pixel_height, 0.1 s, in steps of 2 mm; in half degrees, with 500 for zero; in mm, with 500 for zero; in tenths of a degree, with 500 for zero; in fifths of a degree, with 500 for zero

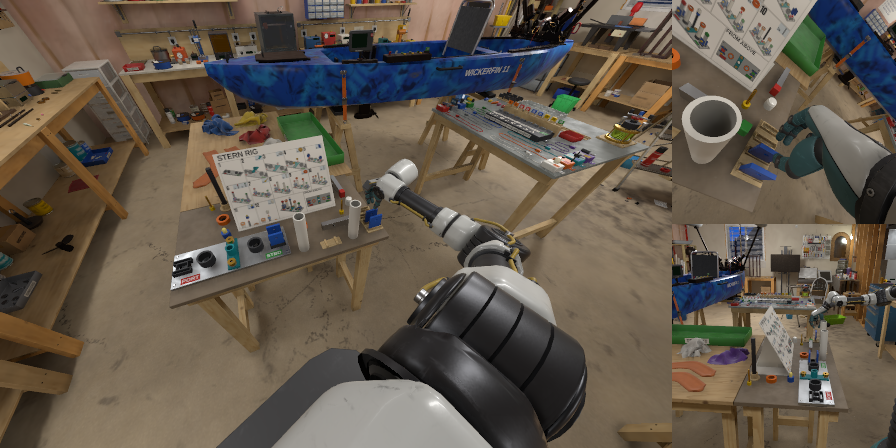R 141 579 647, 0 100 0, -36 0 93, 20, tips 14 30 124, 24 64 125, 7 64 125, -10 41 66, -21 39 60. Base. Head -41 47. Camera 1546, 0 73 68, 100 0 0

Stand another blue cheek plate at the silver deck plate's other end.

R372204479500500500501t500500500i500500500m500500500r500500500l501500499 B500500500 E501500
